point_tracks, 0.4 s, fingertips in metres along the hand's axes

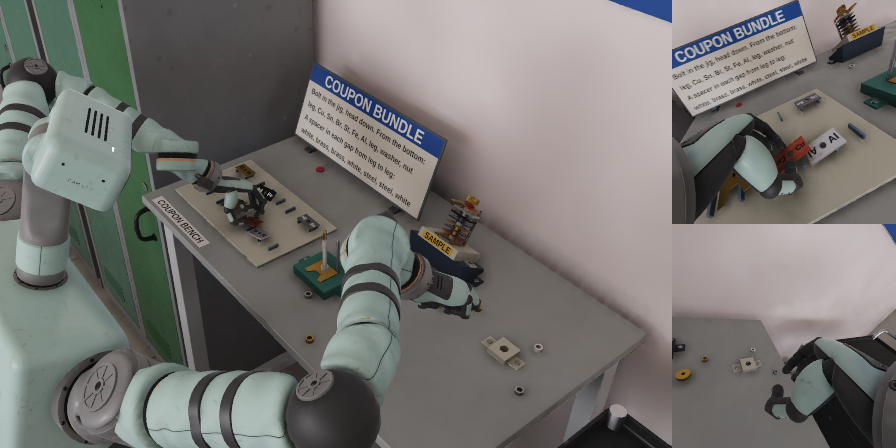R 161 126 1116, 8 51 86, 98 13 -17, 11, tips 15 23 91, 14 55 92, 6 37 62. L -170 -3 1531, 27 92 30, -75 39 -53, 10, tips 14 -23 91, 15 -54 92, 5 -37 56. Base. Camera 937, 0 -79 -61
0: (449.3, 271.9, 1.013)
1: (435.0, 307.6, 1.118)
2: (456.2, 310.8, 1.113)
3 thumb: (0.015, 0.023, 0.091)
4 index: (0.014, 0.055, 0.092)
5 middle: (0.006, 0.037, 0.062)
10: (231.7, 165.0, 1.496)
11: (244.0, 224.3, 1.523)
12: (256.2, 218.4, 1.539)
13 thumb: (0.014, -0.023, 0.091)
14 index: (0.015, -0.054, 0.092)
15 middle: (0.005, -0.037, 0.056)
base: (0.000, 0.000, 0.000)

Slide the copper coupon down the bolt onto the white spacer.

0: (448.8, 271.7, 1.012)
1: (434.4, 307.3, 1.118)
2: (455.8, 310.5, 1.113)
10: (233.0, 154.9, 1.456)
11: (246.9, 214.3, 1.493)
12: (255.0, 210.2, 1.504)
13 thumb: (0.014, -0.025, 0.089)
14 index: (0.015, -0.050, 0.090)
15 middle: (0.005, -0.038, 0.055)
